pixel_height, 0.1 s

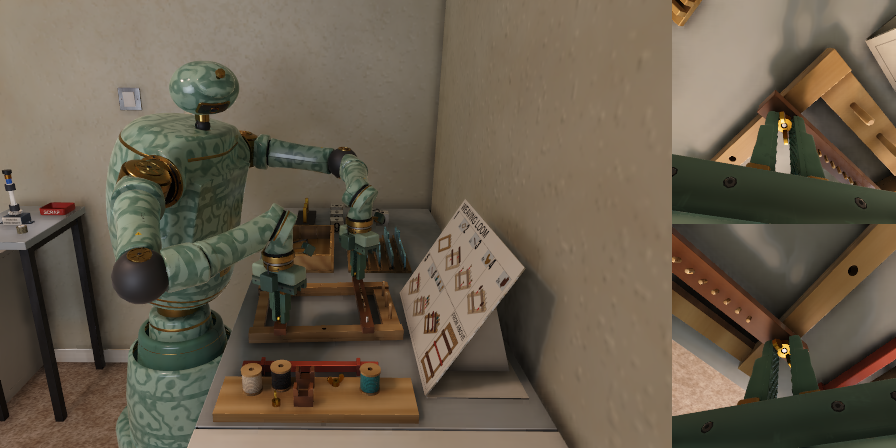R -117 540 963, 1 100 0, 86 -1 -52, 13. L 61 541 1191, 0 100 0, 57 0 -82, 13. Base. Camera 602, 0 32 95, 100 -1 0

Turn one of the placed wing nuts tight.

R279316059500557501487 L358273060500557500487 B500500500
